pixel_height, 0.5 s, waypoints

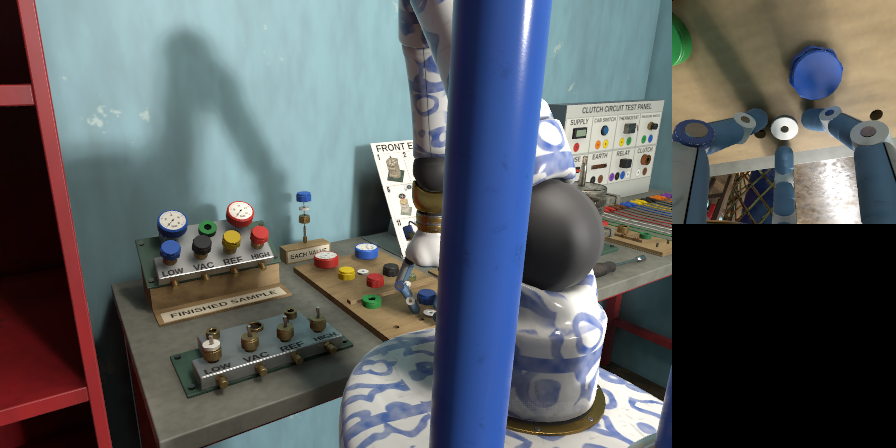R 165 393 786, 1 100 0, 98 -1 -19, 35, tips 0 -25 147, 22 13 147, -22 13 147. Base. Camera 407, 0 29 96, 100 1 0

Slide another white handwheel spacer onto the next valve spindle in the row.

R429307013500500500484t500508500i493496500m508496500 B500500500
